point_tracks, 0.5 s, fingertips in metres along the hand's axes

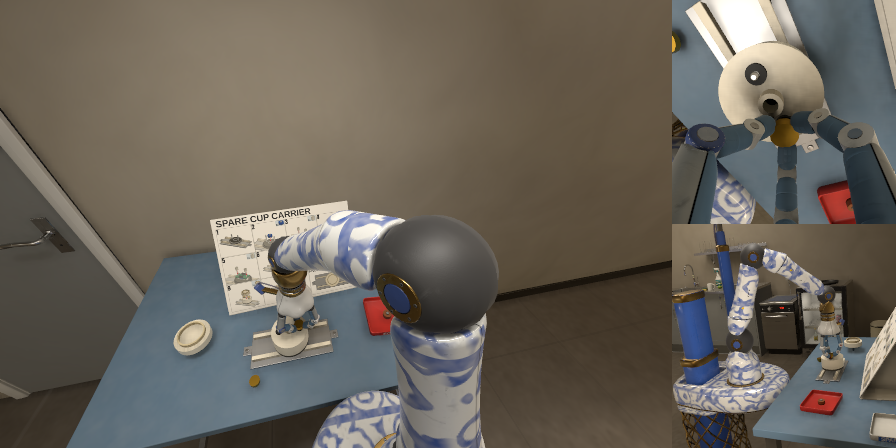R -98 261 626, 0 80 60, 71 -42 57, 18, tips 0 -17 146, 17 6 146, -13 11 146. Base. Camera 678, 0 -80 -60
0: (293.1, 294.2, 0.554)
1: (291.9, 327.3, 0.615)
2: (303.5, 317.7, 0.637)
3 thumb: (0.000, -0.017, 0.146)
4 index: (0.017, 0.006, 0.146)
5 middle: (-0.013, 0.011, 0.146)
base: (0.000, 0.000, 0.000)

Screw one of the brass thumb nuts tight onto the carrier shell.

0: (293.1, 294.2, 0.554)
1: (295.0, 325.3, 0.620)
2: (300.6, 319.8, 0.632)
3 thumb: (0.000, -0.016, 0.146)
4 index: (0.017, 0.005, 0.146)
5 middle: (-0.012, 0.011, 0.146)
